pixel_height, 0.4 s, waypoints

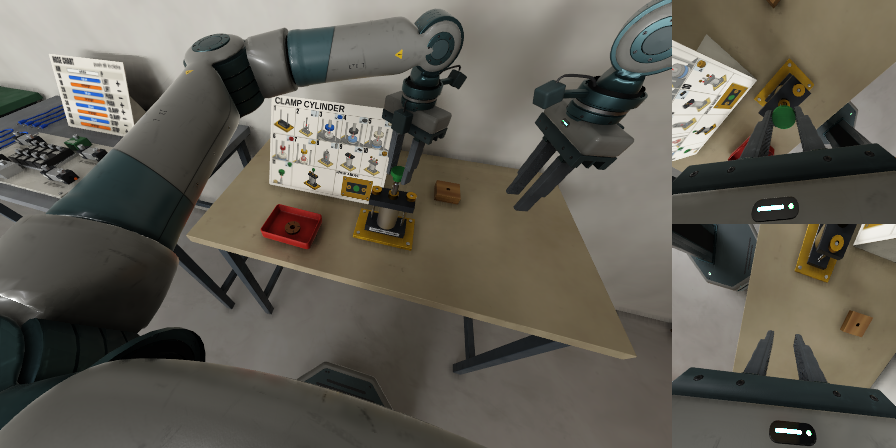R 370 327 332, 0 100 0, 13 0 99, 36. L 153 361 448, 0 100 -1, 58 0 -81, 38. Base. Head 16 51. Camera 586, 0 78 63, 100 0 0

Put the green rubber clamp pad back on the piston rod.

R518195260500500500500 L397175219500500500490 B500500500 E500500
